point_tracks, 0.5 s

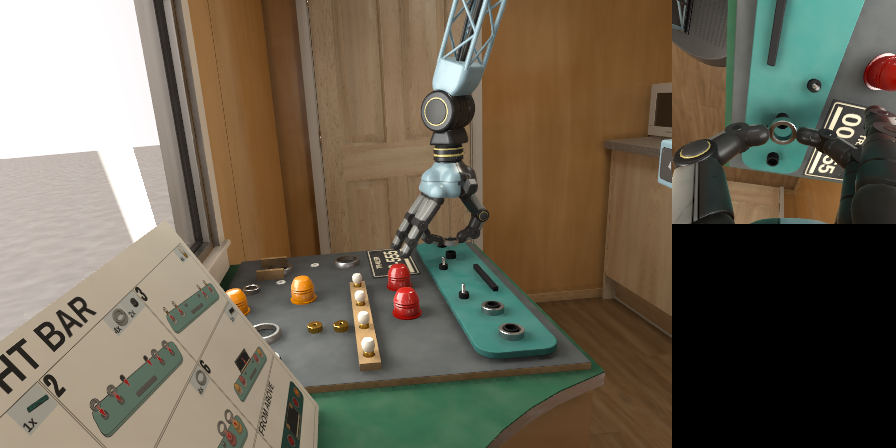R 245 39 1008, 7 96 26, -98 12 -16, 31, tips 0 -30 158, 30 109 169, 0 25 160, -30 109 169. Base. Camera 381, -9 -96 -26
0: (447.8, 186.3, 0.977)
1: (459.6, 239.5, 1.012)
2: (437.2, 242.5, 1.004)
3: (0.000, -0.030, 0.158)
4: (0.030, 0.109, 0.169)
5: (0.000, 0.025, 0.160)
6: (-0.030, 0.109, 0.169)
base: (0.000, 0.000, 0.000)

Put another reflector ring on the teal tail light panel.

0: (448.2, 189.4, 0.979)
1: (456.7, 242.9, 1.013)
2: (440.8, 245.0, 1.007)
3: (0.000, -0.027, 0.157)
5: (0.000, 0.020, 0.158)
